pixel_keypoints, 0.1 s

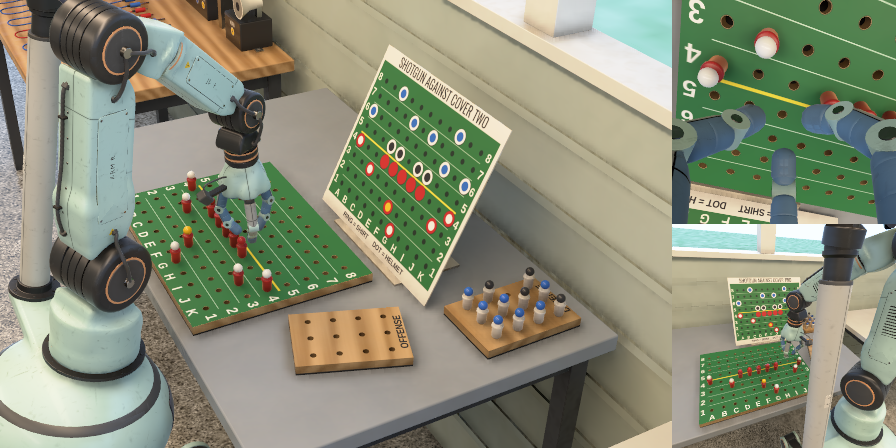R -160 9 1769, 3 81 58, -28 -55 79, 29, tips 0 -23 146, 19 11 146, -20 11 147. Base. Camera 1092, 1 -84 -55

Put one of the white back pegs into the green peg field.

R428440482437534482431512483t500500500i499499500m501500500 B500500500
